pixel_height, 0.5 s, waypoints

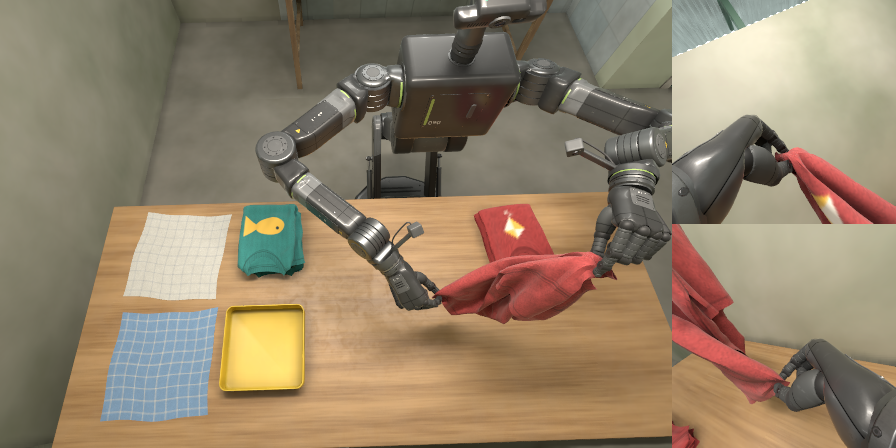R 228 835 203, 72 69 3, 12 -8 -99, 0, tips 16 38 123, 16 54 124, 7 45 63, -10 43 56, -22 42 51. L 417 560 182, -32 63 -71, 20 77 60, 0, tips 16 -39 123, 16 -56 125, 7 -45 63, -10 -43 56, -22 -42 51. Base. Camera 1074, -1 91 42, 100 1 0

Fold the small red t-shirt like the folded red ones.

R413294278490503519500t500511496i502490496m500500500r500500500l500500501 L586270492510499501500t500489496i502512496m500500500r500500500l501501500 B500500500
